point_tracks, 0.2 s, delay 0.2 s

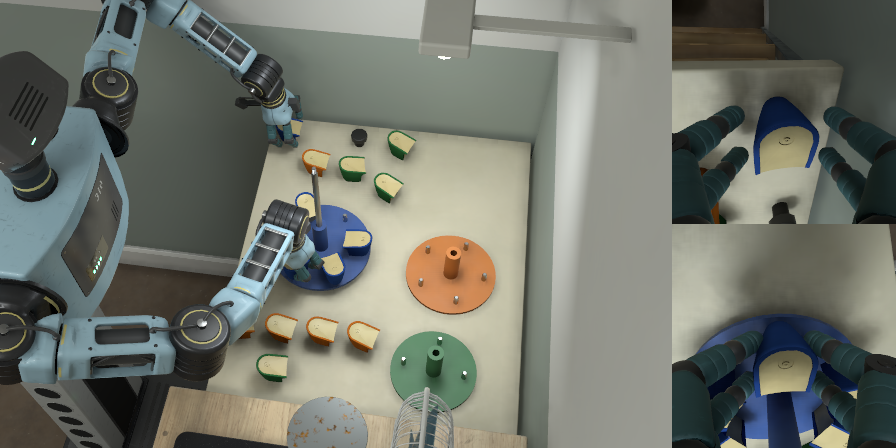R -84 79 1717, 2 38 93, -79 -56 25, 28, tips 19 -22 129, 19 22 130, -19 27 131, -19 -28 131. L -107 -218 1937, 20 39 90, 12 -92 37, 58, tips 19 37 131, 19 -37 131, -19 -37 131, -19 37 131. Base. Camera 1537, -4 -54 -84
0: (289.4, 240.7, 1.606)
1: (303.0, 268.8, 1.711)
2: (284.5, 255.0, 1.723)
3: (0.019, -0.022, 0.129)
4: (0.019, 0.022, 0.130)
5: (-0.019, 0.027, 0.131)
6: (-0.019, -0.028, 0.131)
10: (274.0, 100.1, 1.829)
11: (290.4, 112.4, 1.952)
12: (285.5, 142.4, 1.923)
13: (0.019, 0.037, 0.131)
14: (0.019, -0.037, 0.131)
15: (-0.019, -0.037, 0.131)
16: (-0.019, 0.037, 0.131)
base: (0.000, 0.000, 0.000)

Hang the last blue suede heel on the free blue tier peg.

0: (289.2, 238.7, 1.600)
1: (306.6, 269.7, 1.702)
2: (280.7, 250.5, 1.719)
3: (0.019, -0.035, 0.130)
4: (0.019, 0.035, 0.130)
5: (-0.019, 0.038, 0.131)
6: (-0.019, -0.040, 0.131)
10: (274.0, 99.5, 1.828)
11: (289.3, 118.3, 1.944)
12: (286.5, 135.3, 1.927)
13: (0.019, 0.022, 0.130)
14: (0.019, -0.019, 0.129)
15: (-0.019, -0.018, 0.129)
16: (-0.019, 0.018, 0.130)
